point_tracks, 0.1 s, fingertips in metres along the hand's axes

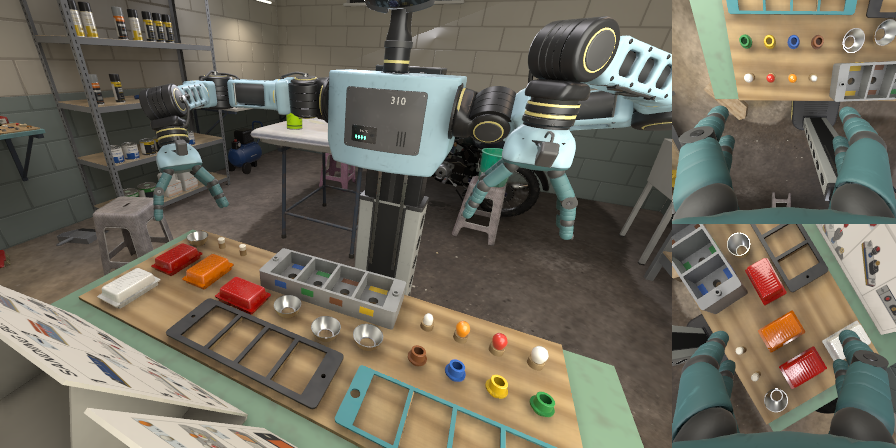R -310 -35 676, 20 97 12, -82 23 -51, 112, tips 19 -66 131, 19 66 131, -19 66 131, -19 -66 131. L 274 -14 482, -4 88 47, -90 -23 37, 112, tips 19 66 131, 19 -66 131, -19 -66 131, -19 66 131. Base. Camera 464, 4 -88 -47
0: (175.8, 150.9, 0.662)
1: (221.5, 200.6, 0.710)
2: (156.3, 213.5, 0.642)
3 thumb: (0.019, -0.066, 0.131)
4 index: (0.019, 0.066, 0.131)
5 middle: (-0.019, 0.066, 0.131)
6 ring: (-0.019, -0.066, 0.131)
10: (541.2, 134.6, 0.426)
11: (468.7, 205.0, 0.506)
12: (564.4, 224.3, 0.458)
13 thumb: (0.019, 0.066, 0.131)
14 index: (0.019, -0.066, 0.131)
15 middle: (-0.019, -0.066, 0.131)
16 ring: (-0.019, 0.066, 0.131)
base: (0.000, 0.000, 0.000)

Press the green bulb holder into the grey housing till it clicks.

0: (179.1, 153.8, 0.658)
1: (221.5, 204.8, 0.703)
2: (160.8, 215.9, 0.647)
3 thumb: (0.019, -0.055, 0.131)
4 index: (0.019, 0.056, 0.131)
5 middle: (-0.019, 0.056, 0.131)
6 ring: (-0.019, -0.056, 0.131)
10: (544.9, 141.9, 0.426)
11: (474.0, 211.4, 0.503)
12: (562.2, 232.4, 0.455)
13 thumb: (0.019, 0.055, 0.131)
14 index: (0.019, -0.055, 0.131)
15 middle: (-0.019, -0.055, 0.131)
16 ring: (-0.019, 0.055, 0.131)
